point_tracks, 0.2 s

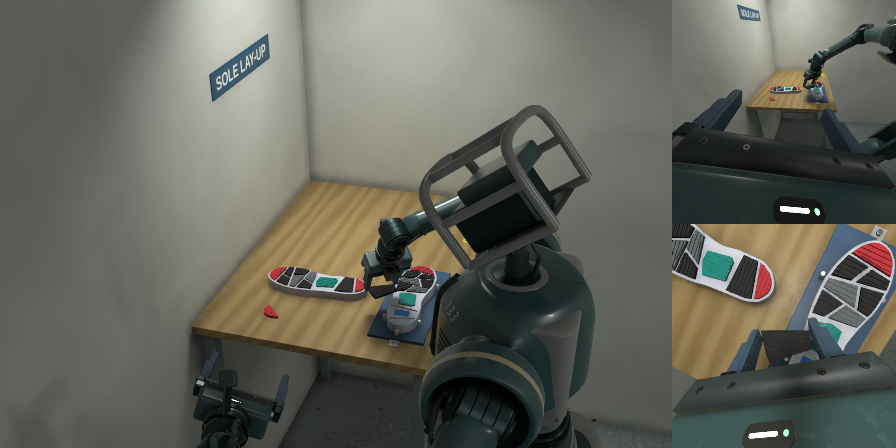R 112 145 1986, -10 58 81, 94 -20 26, 65. L -143 241 1305, 13 -42 90, 95 31 1, 110. Base. Camera 1179, -4 -87 -49
0: (387.5, 254.7, 1.889)
1: (364.1, 285.1, 1.975)
2: (395.8, 277.6, 1.997)
10: (229.3, 418.0, 1.197)
11: (285.4, 383.1, 1.305)
12: (209.6, 358.5, 1.304)
base: (0.000, 0.000, 0.000)

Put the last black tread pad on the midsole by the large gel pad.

0: (388.6, 258.5, 1.879)
1: (368.4, 286.6, 1.973)
2: (400.7, 282.3, 1.982)
